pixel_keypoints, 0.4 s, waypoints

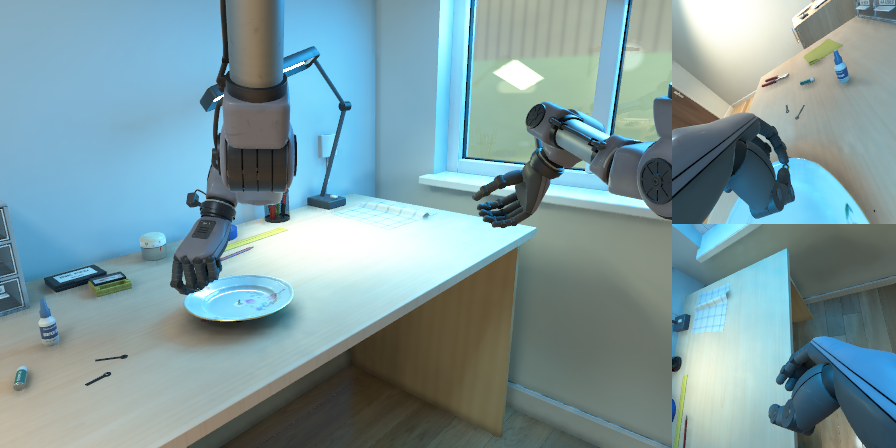R 303 -45 1006, -89 34 32, 46 56 68, 27, tips 15 26 124, 22 68 126, 5 68 125, -13 68 122, -33 69 110. L -252 125 885, 1 96 29, 36 -27 89, 0, tips 15 -37 108, 22 -56 109, 5 -45 65, -12 -43 58, -28 -40 52. Base. Camera 430, -2 -96 -29

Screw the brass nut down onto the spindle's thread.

R702435500641455498647477502t500501500i500500500m500500500r500501500l501500500 L395509537402596536398603536t501496498i500504498m500500500r500501501l500500500
